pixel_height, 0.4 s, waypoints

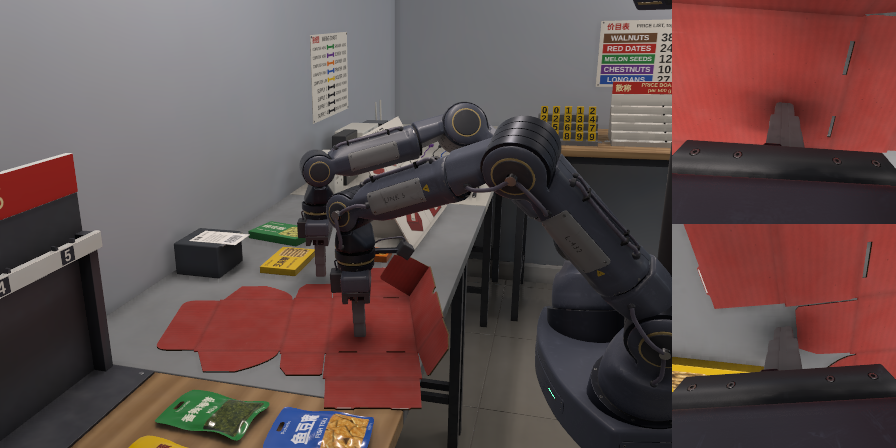R -45 517 1348, 0 100 0, -7 0 -100, 0. L 30 530 1085, 4 100 0, -7 0 -100, 0. Base. Camera 545, -1 29 96, 100 2 0

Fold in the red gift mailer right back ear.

R317278011500500499501 L360332009500500499501 B500500500
